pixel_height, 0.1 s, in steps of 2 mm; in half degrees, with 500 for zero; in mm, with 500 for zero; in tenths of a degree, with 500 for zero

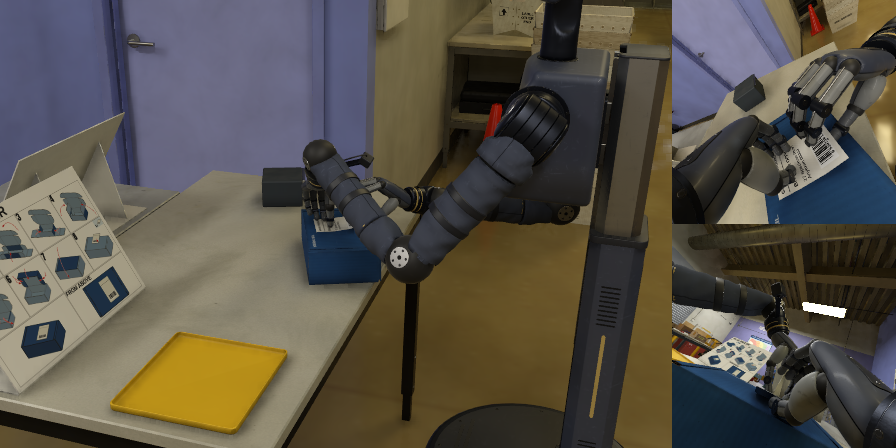R 55 695 1726, -82 41 -40, -41 -91 -10, 34, tips 15 19 123, 21 68 125, 4 68 125, -13 69 121, -27 70 110. L -11 717 1726, 8 100 4, 11 3 -99, 22, tips 16 -30 123, 21 -66 125, 4 -68 124, -13 -71 122, -28 -73 109. Base. Camera 1572, 0 39 92, 100 -1 0

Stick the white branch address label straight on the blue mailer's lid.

R360209438500500500498t502502500i501500500m500500500r500500500l500501500 L329222422499500499509t500505501i500496500m500498501r500500500l500500500
